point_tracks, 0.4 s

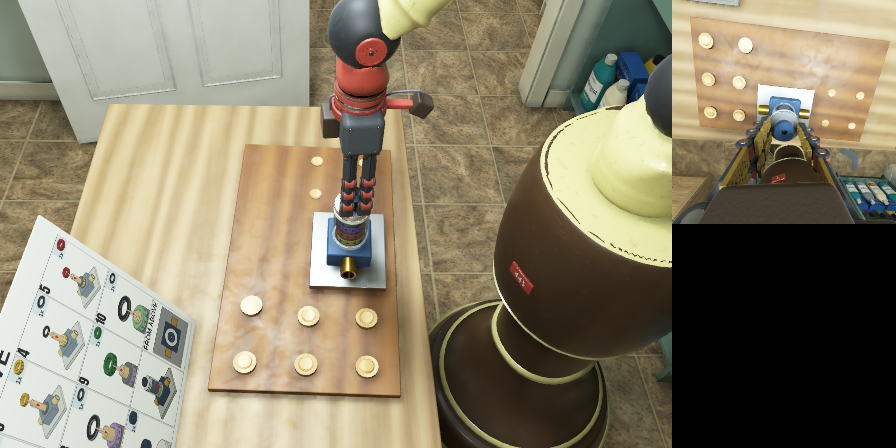R 24 -49 898, -3 60 80, -13 -80 59, 42. Camera 864, 4 -60 -80
0: (356.1, 131.3, 0.802)
1: (354.7, 206.5, 0.880)
2: (348.7, 174.1, 0.916)

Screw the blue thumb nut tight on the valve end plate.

0: (356.7, 131.5, 0.802)
1: (370.0, 199.0, 0.889)
2: (333.7, 181.3, 0.907)
